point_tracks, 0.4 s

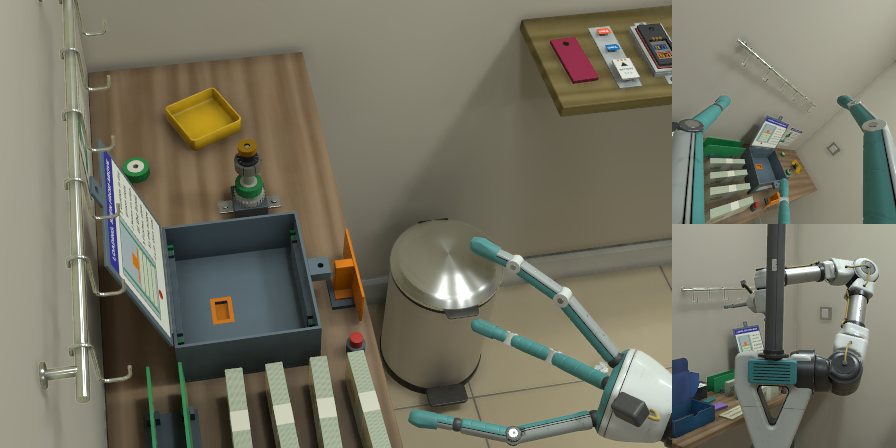R 121 103 984, -89 -33 32, 45 -79 42, 175, tips 0 -96 200, 83 48 200, -83 48 200. Base. Camera 1276, 4 -64 -77
0: (581.3, 377.3, 0.945)
1: (418.8, 418.4, 0.943)
2: (499.2, 248.7, 1.025)
3: (0.000, -0.096, 0.200)
4: (0.083, 0.048, 0.200)
5: (-0.083, 0.048, 0.200)
base: (0.000, 0.000, 0.000)

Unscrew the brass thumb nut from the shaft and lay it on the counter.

0: (580.6, 377.2, 0.946)
1: (418.2, 418.5, 0.944)
2: (498.4, 248.7, 1.025)
base: (0.079, -0.102, 0.239)
